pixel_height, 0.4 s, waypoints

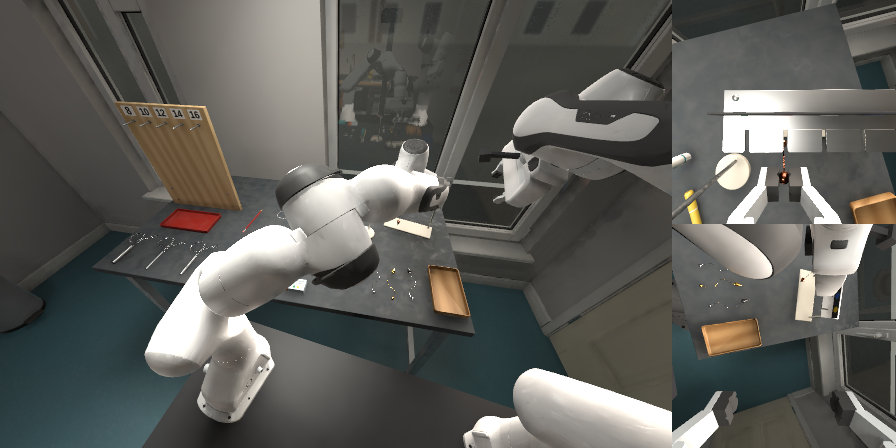R 436 329 515, -18 92 33, 31 -27 91, 80. L 280 517 741, 19 89 42, 91 0 -42, 8. Camera 721, 0 67 74, 100 0 0

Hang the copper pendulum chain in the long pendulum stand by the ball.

R497184392 L405193203500500500492
